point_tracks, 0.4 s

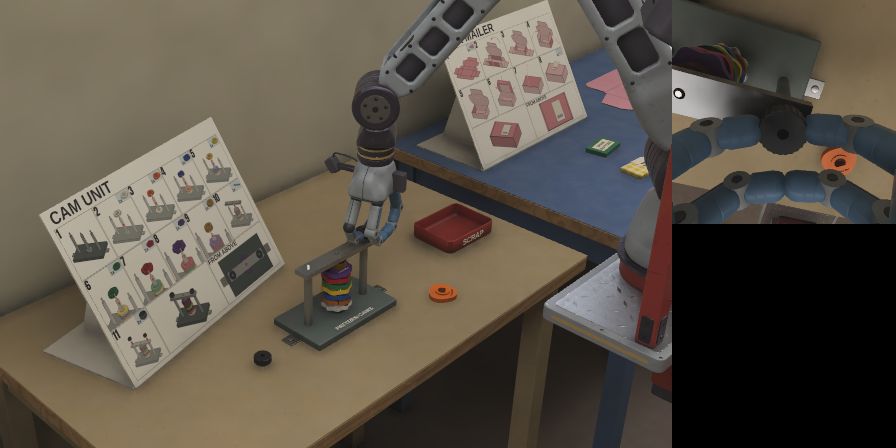R 63 26 1664, 0 87 49, 46 -44 78, 22, tips 19 -19 130, 18 18 130, -18 7 126, -18 -7 126. Base. Camera 1746, 1 -87 -49
0: (374.3, 174.5, 1.605)
1: (367.4, 244.0, 1.647)
2: (378.0, 232.9, 1.680)
3: (0.019, -0.019, 0.130)
4: (0.018, 0.018, 0.130)
5: (-0.018, 0.007, 0.126)
6: (-0.018, -0.007, 0.126)
base: (0.000, 0.000, 0.000)

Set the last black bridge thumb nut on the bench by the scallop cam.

0: (373.1, 169.4, 1.619)
1: (376.0, 236.5, 1.667)
2: (367.4, 229.6, 1.688)
3: (0.019, -0.012, 0.126)
4: (0.018, 0.002, 0.122)
5: (-0.018, 0.003, 0.123)
6: (-0.018, -0.003, 0.123)
